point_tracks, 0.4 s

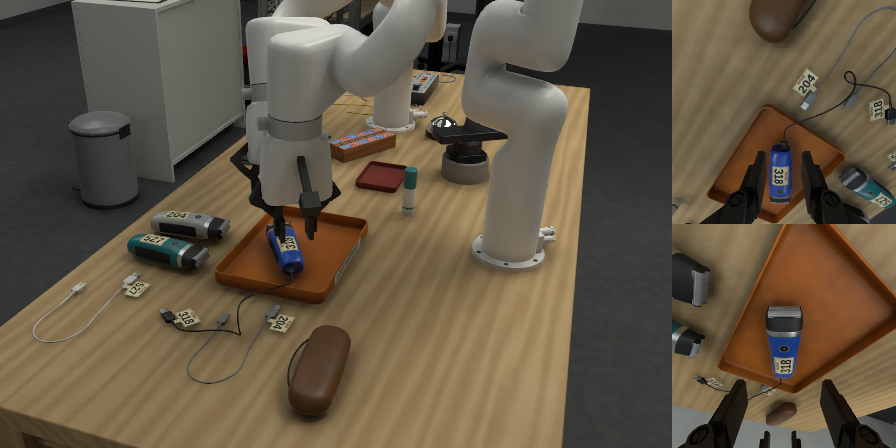R -91 -55 1181, 7 99 15, 97 -10 23, 72. L -61 0 1055, -3 87 50, -96 11 -24, 36. Camera 632, 2 -88 -47
0: (274.9, 118.2, 1.163)
1: (253.5, 192.6, 1.171)
2: (307.5, 187.6, 1.192)
10: (294.2, 149.4, 0.994)
11: (275.9, 224.7, 1.048)
12: (312.4, 220.7, 1.061)

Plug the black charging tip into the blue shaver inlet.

0: (274.0, 115.5, 1.163)
1: (252.7, 189.9, 1.171)
2: (306.7, 184.8, 1.192)
10: (293.5, 147.6, 0.990)
11: (275.4, 223.3, 1.044)
12: (312.1, 219.1, 1.057)
